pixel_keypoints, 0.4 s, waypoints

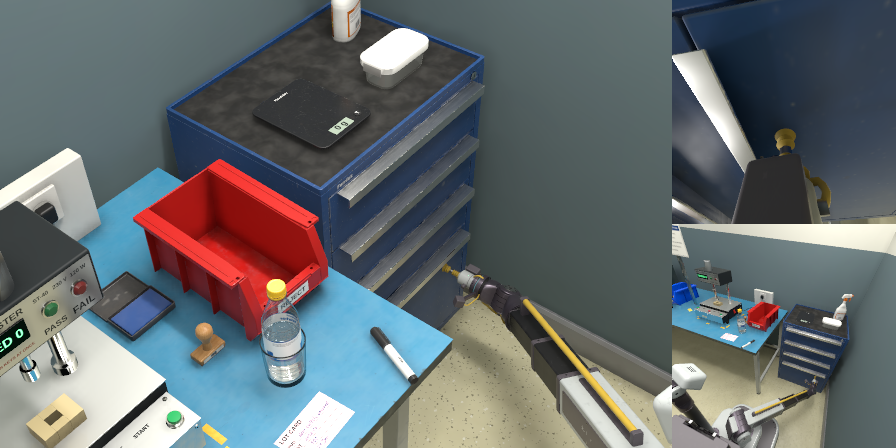R 295 118 2429, -77 -42 48, 9 67 74, 40. Camera 2086, -4 -72 -69

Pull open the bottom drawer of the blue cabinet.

R643596503607554499605574500
